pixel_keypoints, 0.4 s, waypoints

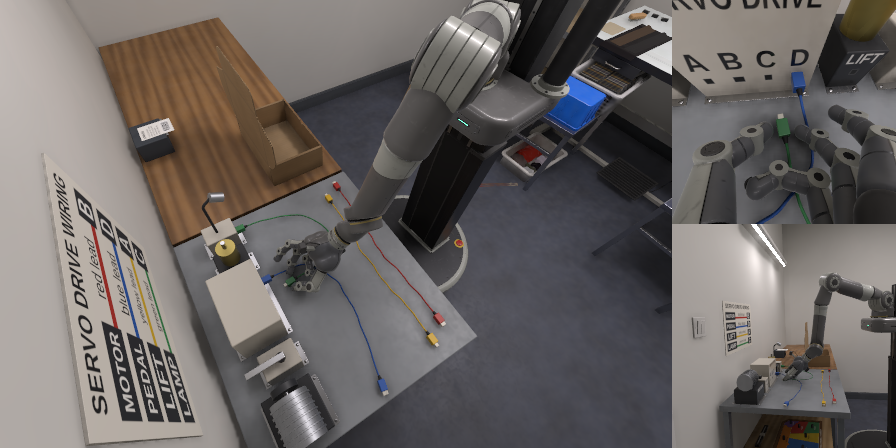R -116 150 900, -66 60 45, -38 -78 49, 28, tips 0 -27 176, 30 66 178, 0 25 179, -30 -25 119. Camera 1669, 1 -54 -84

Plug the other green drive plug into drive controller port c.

R485543505462590503456565507t500500500m500501499r500500500
